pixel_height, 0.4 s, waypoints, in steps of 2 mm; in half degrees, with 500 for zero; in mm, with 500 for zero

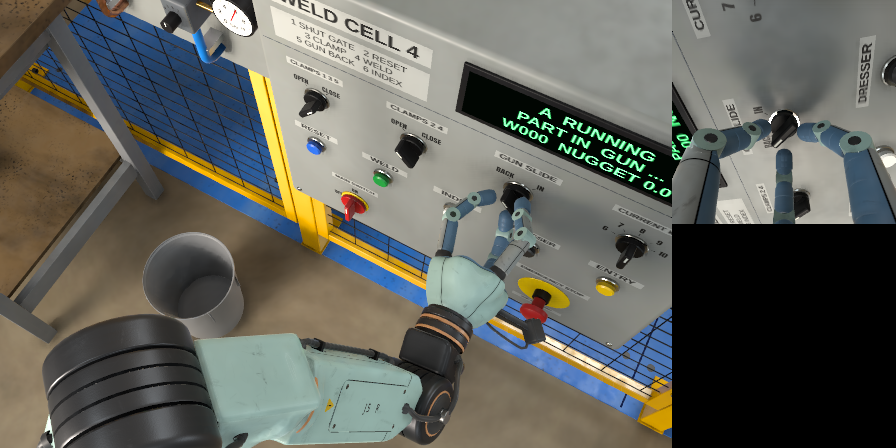R 163 750 356, 49 0 87, -56 77 32, 29, tips 0 -23 147, 17 14 146, -19 11 146. Camera 1941, -4 91 42, 100 5 0

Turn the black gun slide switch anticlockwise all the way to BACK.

R496247596500501500546t500478500i523510501m480511501
